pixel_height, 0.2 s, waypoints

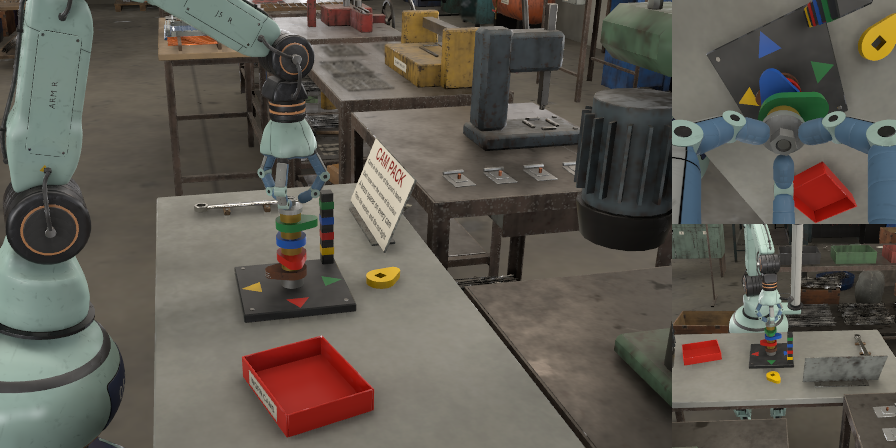R -80 471 1237, 0 100 0, 76 0 -65, 27, tips 0 -22 133, 19 11 133, -19 11 133. Base. Camera 640, 0 38 92, 100 0 0

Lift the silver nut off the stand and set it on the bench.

R289203169500558499501t500500499i499500499m500500500
